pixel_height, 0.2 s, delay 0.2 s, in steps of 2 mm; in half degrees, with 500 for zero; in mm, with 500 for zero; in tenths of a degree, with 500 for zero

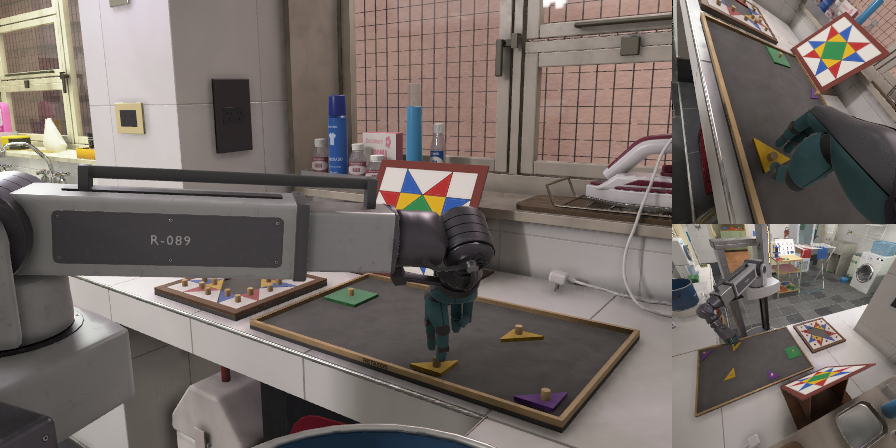R 149 393 879, 0 100 0, 2 0 100, 22, tips 15 29 122, 24 66 123, 6 66 123, -8 32 78, -18 32 70. Base. Camera 1307, -1 21 98, 100 3 0

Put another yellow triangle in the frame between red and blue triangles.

R437351452500500500497t500503500i500499500m500498500r500500499l500500500
